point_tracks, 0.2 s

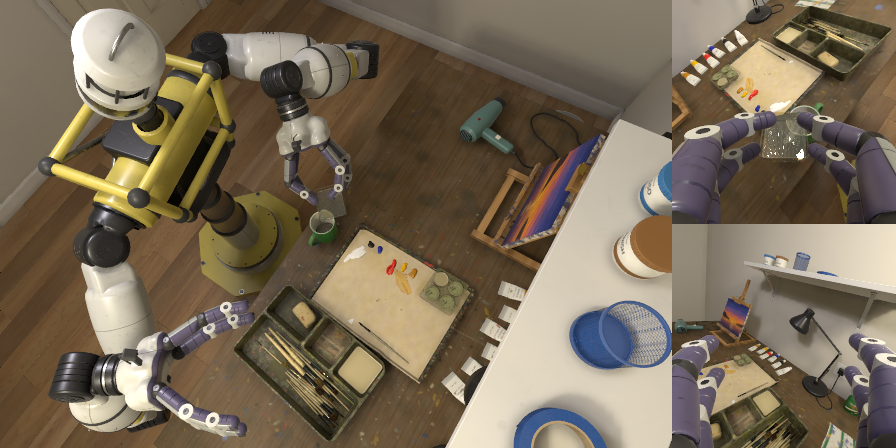R -203 292 850, 100 -8 -1, 6 79 -61, 202, tips 29 -117 235, 29 116 235, -29 116 235, -29 -116 235. L -32 -94 1221, 33 85 41, -94 24 26, 30, tips 29 31 230, 29 -24 228, -29 -52 234, -29 53 234. Camera 2075, -11 -35 -93
0: (179.4, 368.4, 0.852)
1: (241.3, 314.5, 0.918)
2: (231.6, 422.2, 0.783)
3: (0.029, -0.117, 0.235)
4: (0.029, 0.116, 0.235)
5: (-0.029, 0.116, 0.235)
6: (-0.029, -0.116, 0.235)
10: (309.9, 154.4, 1.172)
11: (316.5, 193.6, 1.227)
12: (332.1, 189.2, 1.214)
13: (0.029, 0.031, 0.230)
14: (0.029, -0.024, 0.228)
15: (-0.029, -0.052, 0.234)
16: (-0.029, 0.053, 0.234)

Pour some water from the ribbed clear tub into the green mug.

0: (179.4, 368.6, 0.852)
1: (241.3, 314.6, 0.918)
2: (231.7, 422.4, 0.783)
10: (309.0, 154.7, 1.168)
11: (316.4, 193.6, 1.226)
12: (331.3, 189.5, 1.212)
13: (0.029, 0.031, 0.231)
14: (0.029, -0.023, 0.228)
15: (-0.029, -0.023, 0.227)
16: (-0.029, 0.023, 0.227)
